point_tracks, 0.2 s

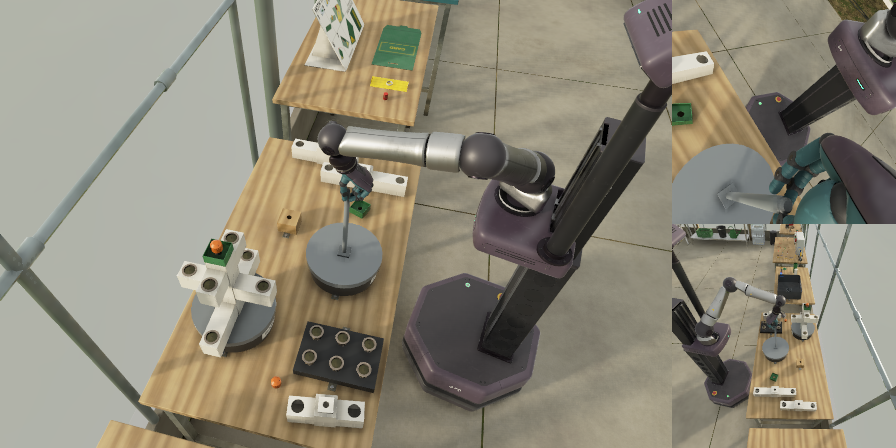R 40 -80 1342, -28 64 72, 94 4 33, 7, tips 7 31 123, 24 57 125, 5 50 122, -10 43 56, -22 42 51. Base. Camera 1359, 2 -63 -78
0: (362.8, 164.1, 1.256)
1: (344.5, 194.5, 1.337)
2: (353.6, 195.1, 1.346)
3: (0.007, 0.031, 0.123)
4: (0.024, 0.057, 0.125)
5: (0.005, 0.050, 0.122)
6: (-0.010, 0.043, 0.056)
7: (-0.022, 0.042, 0.051)
base: (0.000, 0.000, 0.000)

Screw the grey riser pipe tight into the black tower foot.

0: (363.3, 156.1, 1.236)
1: (340.3, 187.3, 1.312)
2: (358.0, 188.5, 1.330)
3: (0.012, 0.017, 0.124)
4: (0.024, 0.072, 0.125)
5: (0.005, 0.070, 0.125)
6: (-0.010, 0.042, 0.059)
7: (-0.021, 0.040, 0.054)
